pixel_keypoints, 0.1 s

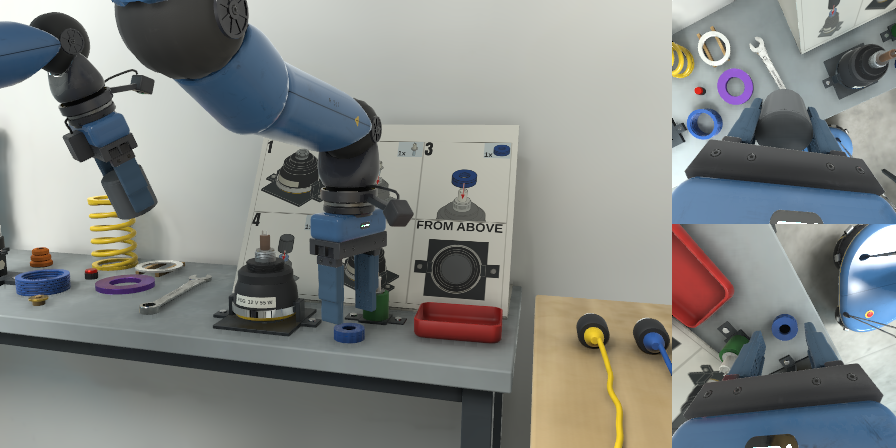R 17 105 826, 1 98 18, -65 14 -75, 56. L -290 -40 924, 27 84 47, 61 22 -76, 59. Camera 1045, 0 -99 -17

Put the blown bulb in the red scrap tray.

R511426484533559483490575499 L259341499306464504288450496
